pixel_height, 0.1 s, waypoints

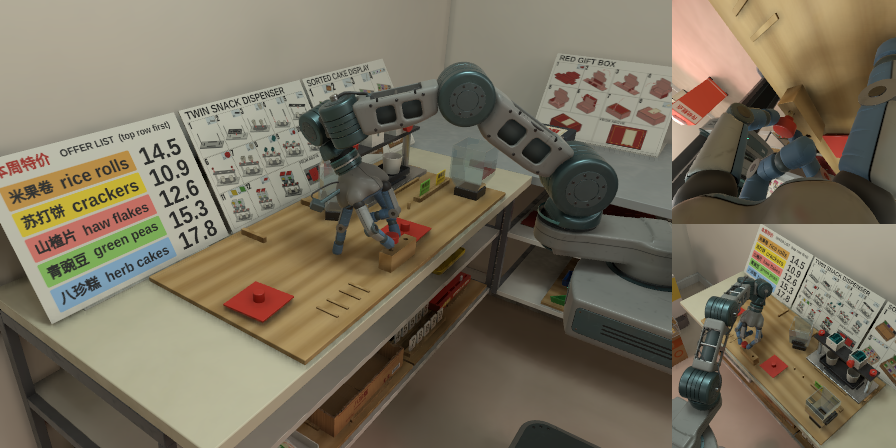R 121 523 979, 54 82 -21, 36 0 93, 24, tips 0 -21 158, 126 0 136, 0 22 159, 23 0 99. Base. Camera 607, 1 45 89, 100 -2 0

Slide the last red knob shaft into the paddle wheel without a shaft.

R390234087500501501486t500510495i499500500m500488494r500500501 B500500500
